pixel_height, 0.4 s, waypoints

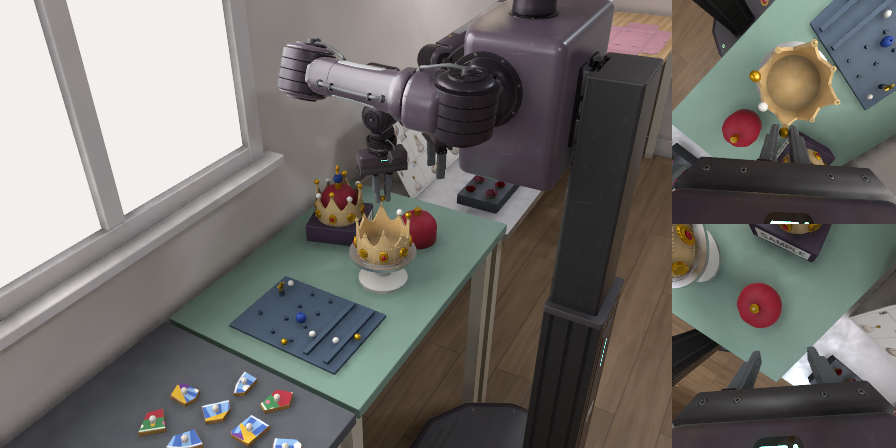R 219 785 1481, 0 100 0, -19 0 98, 66. L 71 768 1316, 0 100 -1, -98 0 -19, 14. Base. Camera 966, -3 54 84, 100 5 0

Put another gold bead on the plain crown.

R435166181 L381196197500499500499 B500500500
